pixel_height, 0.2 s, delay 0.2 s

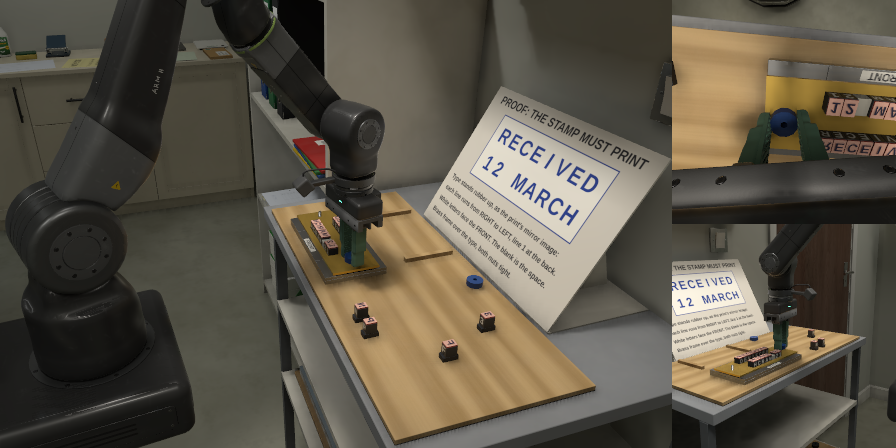R 28 505 858, 0 100 0, -48 0 88, 25. Base. Camera 554, 0 46 89, 100 0 0

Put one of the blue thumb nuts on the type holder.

R352254048500553500492 B500500500
